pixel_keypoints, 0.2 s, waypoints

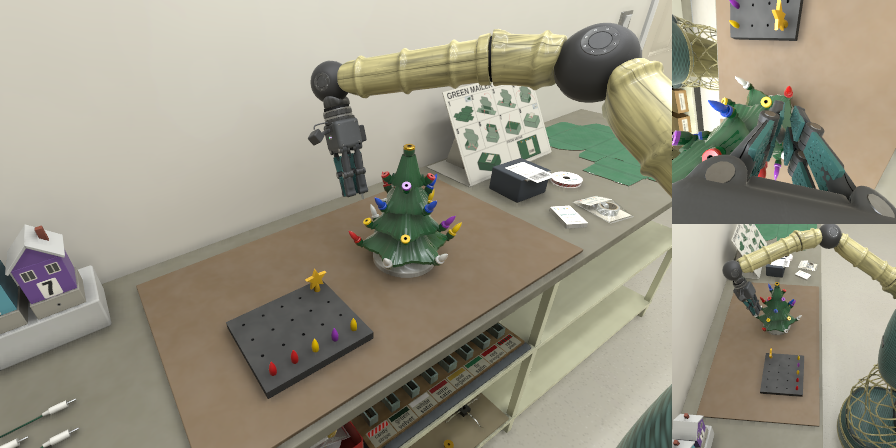R 40 -84 903, 22 96 19, -34 -10 93, 11. Base. Camera 1466, -5 -84 -54

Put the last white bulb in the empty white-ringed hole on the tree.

R519364564533438557530438545 B501500500
